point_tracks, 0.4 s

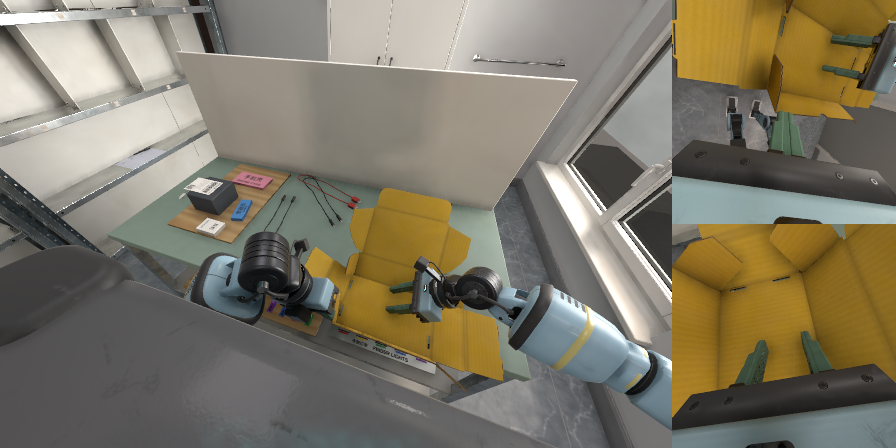R 150 198 587, -64 35 68, 33 -68 66, 47. L -16 187 471, 43 62 66, 86 -7 -50, 0. Base. Camera 1425, 0 -70 -71
0: (435.9, 292.2, 0.505)
1: (390.2, 310.5, 0.565)
2: (394.3, 287.4, 0.609)
10: (296.7, 287.2, 0.392)
11: (331.6, 312.5, 0.466)
12: (323.5, 311.3, 0.476)
base: (0.000, 0.000, 0.000)

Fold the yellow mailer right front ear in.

0: (437.0, 293.3, 0.500)
1: (391.4, 311.9, 0.561)
2: (395.4, 288.5, 0.605)
10: (342.3, 276.9, 0.397)
11: (370.9, 302.2, 0.474)
12: (348.4, 295.4, 0.500)
